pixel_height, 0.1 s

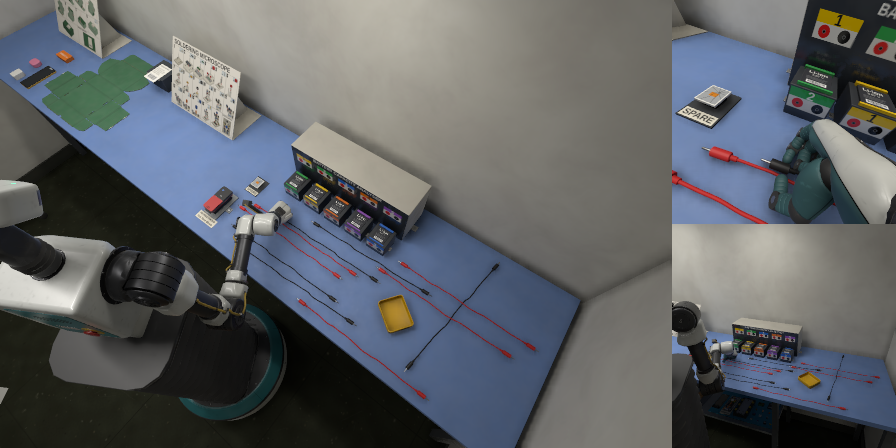R -273 1210 716, -33 91 24, 60 0 80, 7, tips 17 30 106, 18 60 108, 7 43 75, -10 40 66, -22 39 60. Base. Camera 1207, -2 87 49, 100 3 0

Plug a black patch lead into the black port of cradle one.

R274214000500500500494t500504500i501494500m500500500r500500499l500501500 B500500500
